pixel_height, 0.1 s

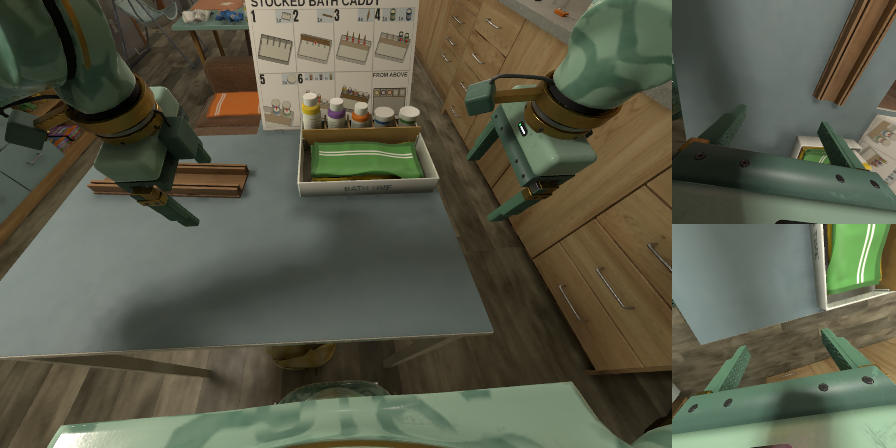R 230 259 259, -1 98 19, -6 -19 98, 100. L -210 257 250, 0 98 20, -6 -20 98, 100. Base. Head -4 55. Camera 411, 0 82 57, 100 0 0

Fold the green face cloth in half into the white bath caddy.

R495187152498500499501 L176190154498500501502 B500500500 E501500
